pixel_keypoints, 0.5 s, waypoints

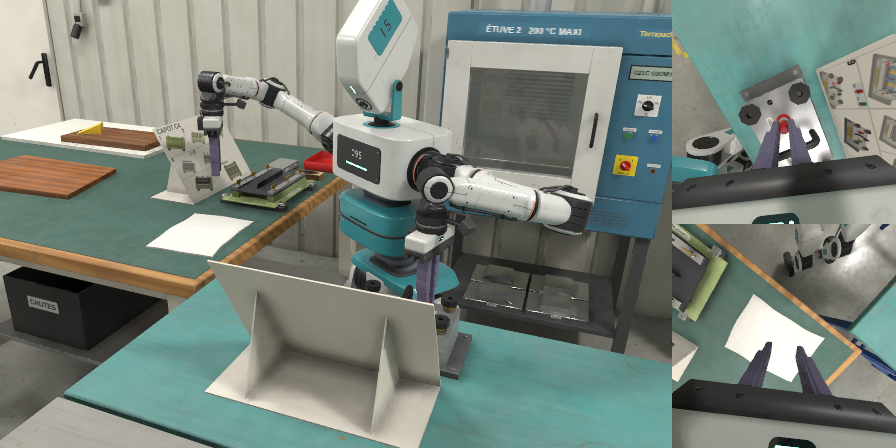R -362 -165 1763, -2 93 37, 11 37 -92, 45. L 189 165 1233, -2 93 36, -60 28 -75, 16. Base. Camera 1622, 1 -93 -37

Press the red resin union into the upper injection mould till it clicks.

R378359501381413500379422500 L592546504585625509590620500 B500500500
